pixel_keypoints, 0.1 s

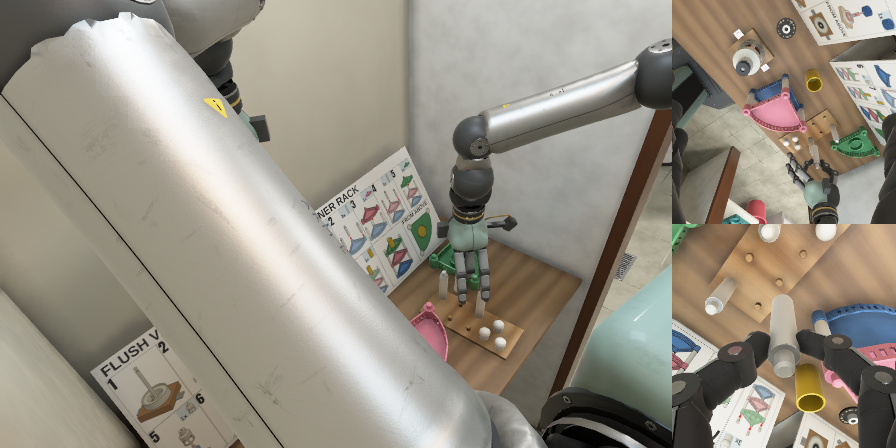R 270 93 957, 11 75 65, 7 65 -76, 13, tips 0 -16 144, 23 83 142, 0 14 146, -23 83 142. L -126 -27 645, 12 76 64, -9 -63 77, 126, tips 0 76 145, 23 -74 147, 0 -74 147, -23 -74 147. Base. Camera 916, -12 -76 -64

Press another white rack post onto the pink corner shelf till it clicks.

R623511447618571446620581455t500523489i500494502m500467481r500494502 L390361501 B500500500
